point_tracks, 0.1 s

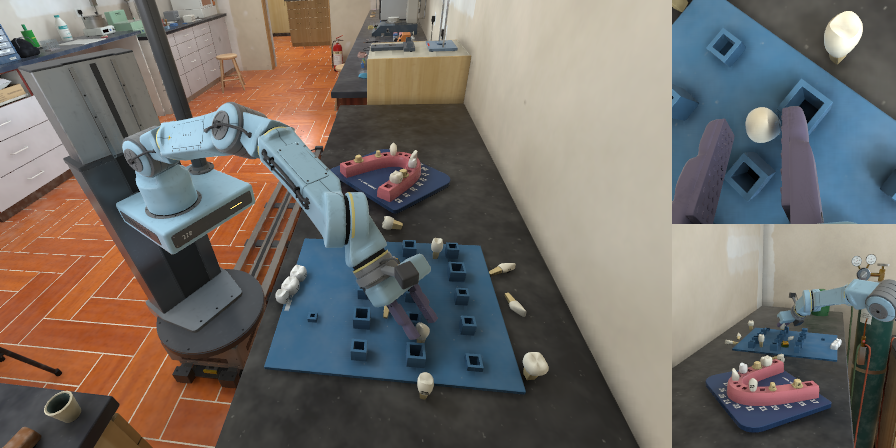R 115 156 502, 53 84 -9, -76 43 -49, 32. Camera 491, -6 -79 -61
0: (368.7, 259.1, 0.513)
1: (423.2, 317.6, 0.515)
2: (400.6, 337.9, 0.489)

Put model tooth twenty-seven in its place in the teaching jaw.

0: (372.4, 261.5, 0.514)
1: (426.9, 319.7, 0.516)
2: (404.5, 340.2, 0.490)
